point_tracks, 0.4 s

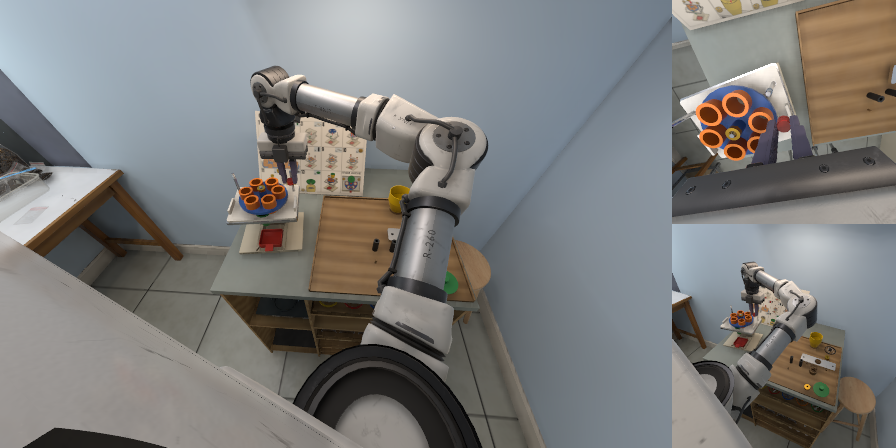R -128 -126 620, 1 67 74, 100 3 -4, 18. Base. Camera 1400, 0 -67 -74
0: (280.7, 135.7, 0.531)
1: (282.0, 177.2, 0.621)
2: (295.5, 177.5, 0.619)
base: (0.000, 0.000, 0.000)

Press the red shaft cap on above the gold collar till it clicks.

0: (246.4, 131.2, 0.520)
1: (254.2, 174.1, 0.609)
2: (265.0, 174.5, 0.608)
